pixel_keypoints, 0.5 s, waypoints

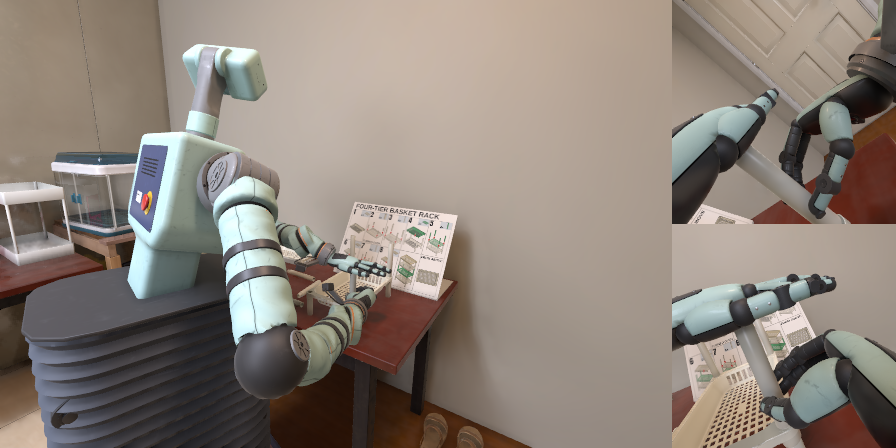R 50 187 874, -30 8 95, 92 -25 31, 12, tips 13 23 104, 19 50 105, 5 47 106. L 65 171 859, 44 90 6, -83 39 40, 24, tips 47 -87 62, 22 -118 84, 3 -129 86. Base. Camera 1109, 2 -97 -24

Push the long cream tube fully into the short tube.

R536613501515605503522601499t500516496i500493498m499492496 L503540508516603507530596507t501500500i500498497m500500500 B500500500
